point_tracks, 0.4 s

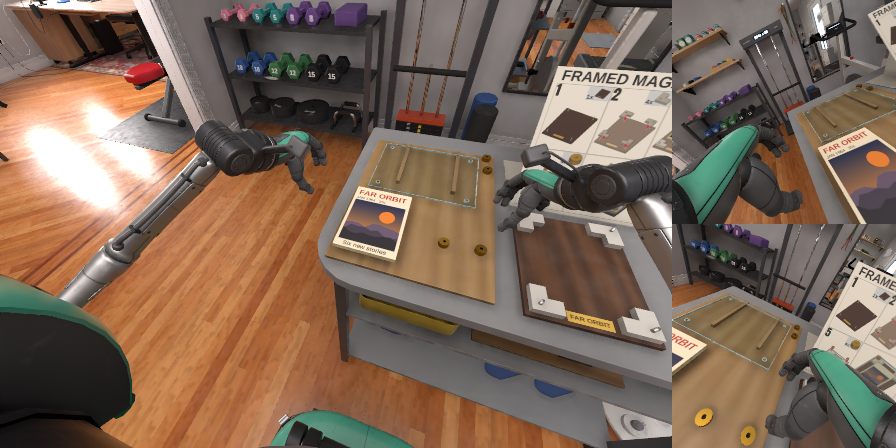R 335 -24 547, -22 56 80, 34 -72 60, 58, tips 15 10 124, 24 82 125, 6 83 125, -10 40 66, -21 39 59. L -46 -104 573, 35 47 81, -26 88 -40, 57, tips 15 -11 124, 24 -83 125, 6 -83 126, -10 -40 66, -22 -39 60. Base. Head 19 42. Camera 1295, -4 -66 -75
0: (553.9, 167.7, 0.451)
1: (503.1, 225.1, 0.524)
2: (502.0, 198.0, 0.571)
3: (0.015, 0.010, 0.124)
4: (0.024, 0.082, 0.125)
5: (0.006, 0.083, 0.125)
6: (-0.010, 0.040, 0.066)
7: (-0.021, 0.039, 0.059)
10: (284.6, 130.6, 0.475)
11: (307.7, 188.4, 0.557)
12: (318.4, 158.7, 0.588)
13: (0.015, -0.011, 0.124)
14: (0.024, -0.083, 0.125)
15: (0.006, -0.083, 0.126)
16: (-0.010, -0.040, 0.066)
17: (-0.022, -0.039, 0.060)
base: (0.000, 0.000, 0.000)
head: (0.340, 0.739)

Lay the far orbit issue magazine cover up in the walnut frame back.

0: (553.6, 167.7, 0.452)
1: (502.9, 225.1, 0.525)
2: (501.8, 198.1, 0.571)
6: (-0.010, 0.041, 0.066)
10: (284.6, 130.5, 0.475)
11: (307.2, 189.7, 0.556)
12: (318.9, 157.3, 0.589)
13: (0.015, 0.007, 0.124)
14: (0.018, -0.100, 0.125)
15: (0.005, -0.048, 0.096)
head: (0.340, 0.737)
